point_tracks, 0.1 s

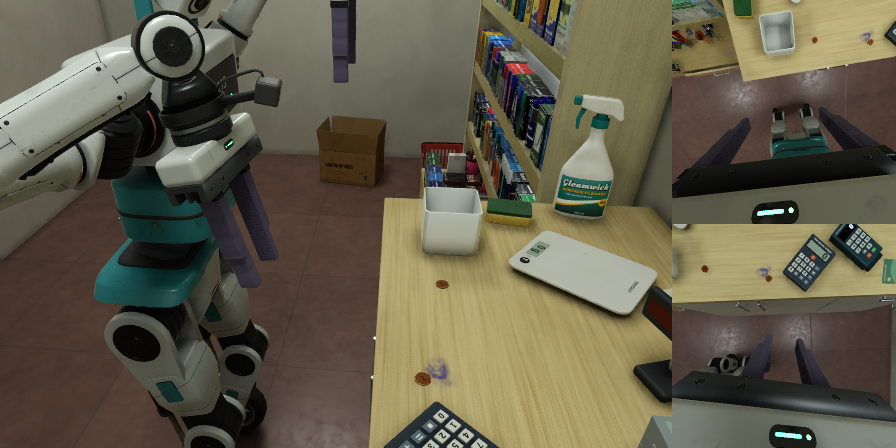R -94 47 599, 27 85 46, -29 52 -80, 43. L 17 -286 900, 2 86 51, -12 51 -85, 128. Camera 573, -2 -86 -51
0: (219.8, 173.2, 0.544)
1: (267.4, 247.7, 0.625)
2: (245.6, 278.6, 0.574)
10: (343.6, -8.7, 0.839)
11: (339.7, 74.8, 0.837)
12: (348.5, 55.3, 0.963)

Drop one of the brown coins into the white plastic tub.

0: (264.5, 195.7, 0.548)
1: (302.0, 267.1, 0.631)
2: (285.0, 299.3, 0.579)
10: (343.6, -8.7, 0.839)
11: (339.6, 74.8, 0.837)
12: (348.4, 55.2, 0.963)
